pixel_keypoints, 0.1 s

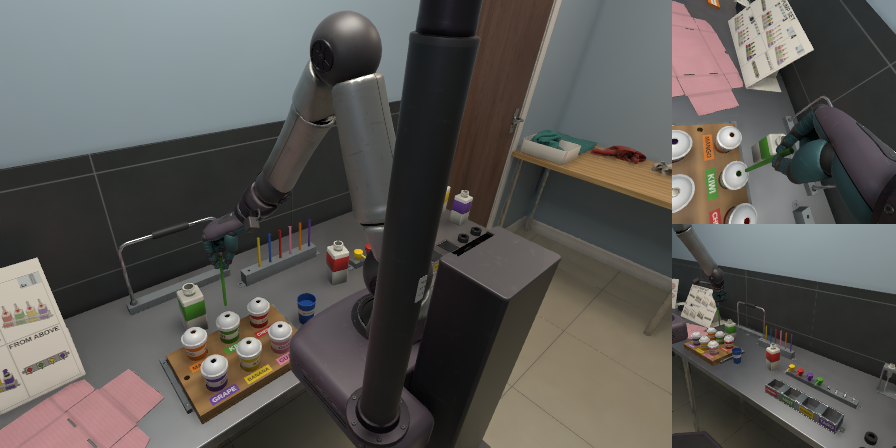R -267 93 898, -11 85 51, -99 -10 -6, 0, tips 15 38 125, 16 56 126, 6 46 63, -10 43 56, -22 42 51. Base. Camera 828, 5 -85 -52

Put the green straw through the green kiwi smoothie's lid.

R383496506389563504381561504t501509497i502490496m500500500r500499500l500500500 B500500500
